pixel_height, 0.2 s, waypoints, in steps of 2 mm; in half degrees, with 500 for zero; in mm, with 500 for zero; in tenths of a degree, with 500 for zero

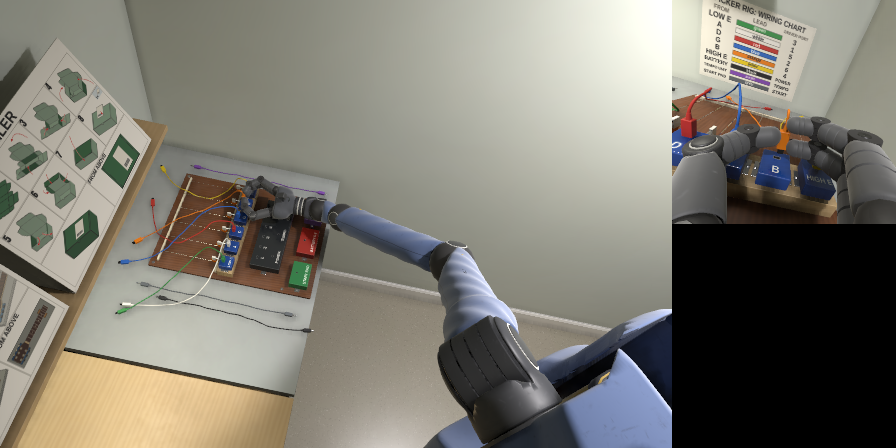R -134 1464 1048, -98 7 18, 16 -24 96, 6, tips 0 -15 159, 15 12 160, -15 14 161. Base. Camera 1557, 10 83 55, 99 -12 0

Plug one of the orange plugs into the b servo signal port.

R242196045500500500494t500504498i500497499m500497499 B500500500
